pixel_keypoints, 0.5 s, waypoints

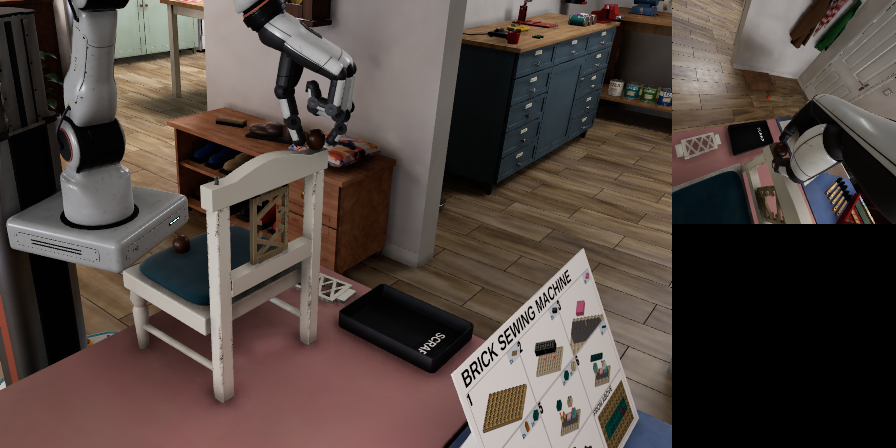R -33 -144 1017, -5 90 43, 99 1 10, 16, tips 18 42 177, 24 96 178, 10 63 98, -14 58 88, -31 58 79. Base. Camera 1460, 5 -90 -44

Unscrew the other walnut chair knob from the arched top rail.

R481252500472364501484365499t501516497i500483497m500500500r500500499l501500499 B500500500
